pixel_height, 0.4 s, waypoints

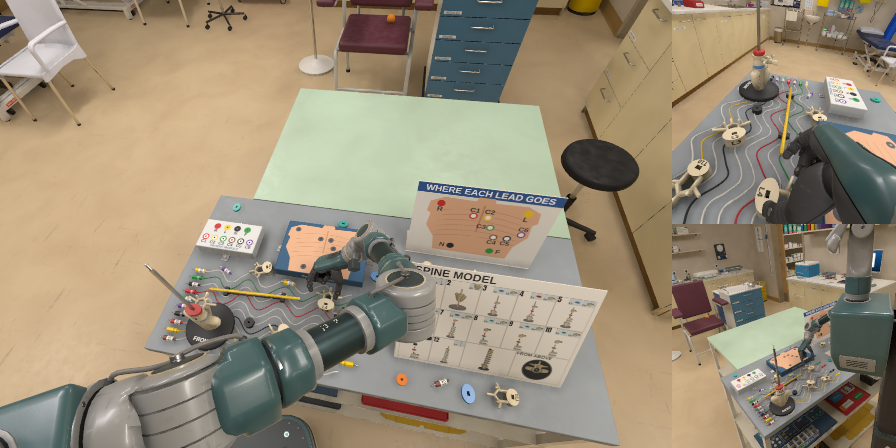R -77 891 398, -17 87 -46, -95 -2 32, 38, tips 15 11 125, 15 83 126, 6 43 74, -10 40 66, -21 39 60. Base. Camera 969, -4 82 58, 100 5 0

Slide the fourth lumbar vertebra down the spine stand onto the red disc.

R327293070500493499499t500501500i499500500m500500498r500500499l500500500 B500500500
